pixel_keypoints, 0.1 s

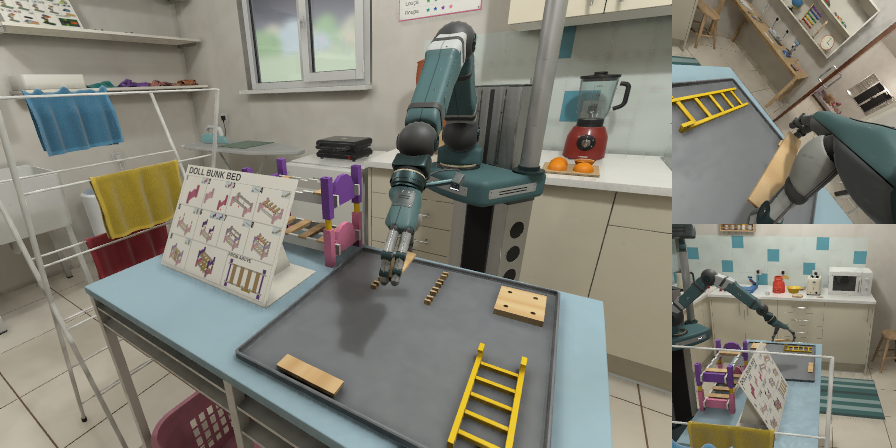R 117 74 624, -4 94 33, -40 29 -87, 96, tips 15 -18 119, 23 123 114, 4 113 121. Base. Camera 462, -4 -93 -37

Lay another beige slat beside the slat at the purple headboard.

R558435550556513546541543553t500504502i500500500m500495501 B500500500
